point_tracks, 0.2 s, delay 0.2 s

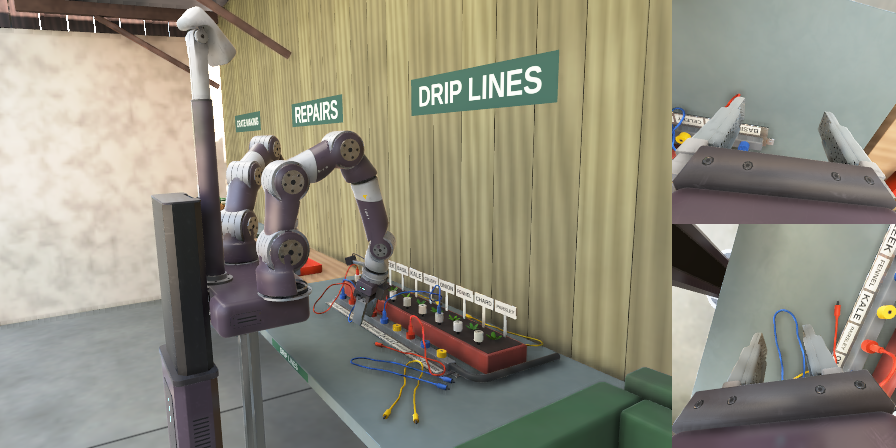R 75 254 1395, -20 89 40, 55 -24 80, 47. L -169 169 1884, 3 99 17, -46 -13 88, 94. Base. Camera 636, -4 -98 -17
0: (372.1, 277.6, 1.346)
1: (355.9, 318.9, 1.368)
2: (368.0, 309.7, 1.422)
10: (288.5, 236.7, 1.864)
11: (284.6, 264.9, 1.934)
12: (296.0, 271.3, 1.834)
base: (0.000, 0.000, 0.000)

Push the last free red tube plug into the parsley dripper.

0: (384.9, 294.8, 1.421)
1: (362.6, 328.7, 1.454)
2: (375.7, 320.7, 1.505)
10: (288.6, 236.8, 1.865)
11: (284.6, 264.9, 1.935)
12: (296.1, 271.4, 1.835)
